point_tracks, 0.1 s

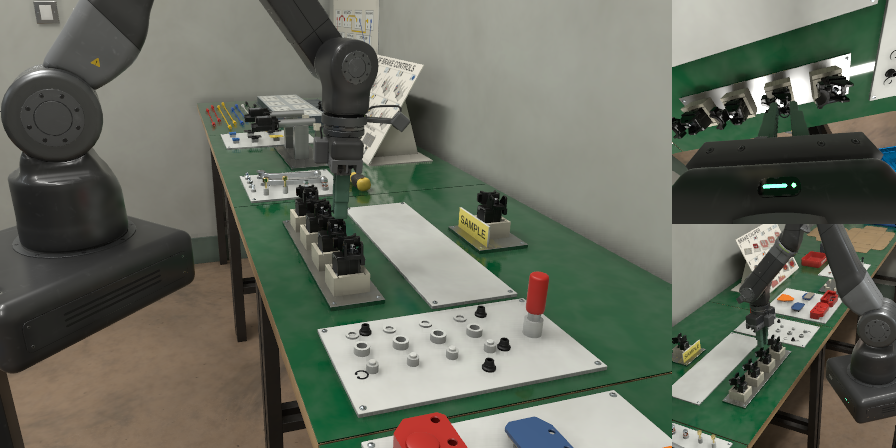R 6 -25 927, -4 94 34, 12 35 -93, 16. Base. Camera 406, 0 -94 -35
0: (342.6, 133.6, 0.886)
1: (337.6, 204.0, 0.944)
2: (340.3, 211.2, 0.910)
base: (0.000, 0.000, 0.000)

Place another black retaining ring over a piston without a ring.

0: (342.3, 137.3, 0.892)
1: (337.3, 207.1, 0.949)
2: (339.6, 213.7, 0.919)
